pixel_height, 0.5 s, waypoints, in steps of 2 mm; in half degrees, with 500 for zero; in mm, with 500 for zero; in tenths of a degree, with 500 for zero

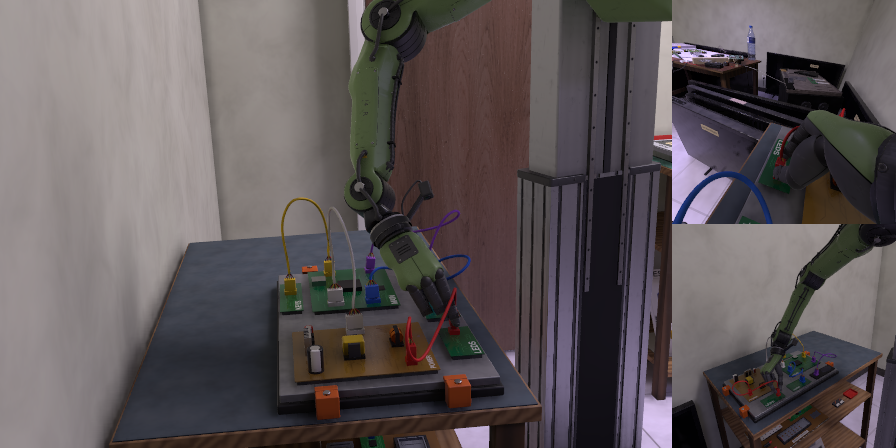R 148 428 998, 45 89 -2, 8 -6 -99, 0, tips 16 37 124, 16 58 126, 6 45 62, -10 43 56. Base. Camera 1271, -1 27 96, 100 5 0

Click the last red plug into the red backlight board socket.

R451316419497500500500t502524489i505474488m500500500r500499501 B500500500
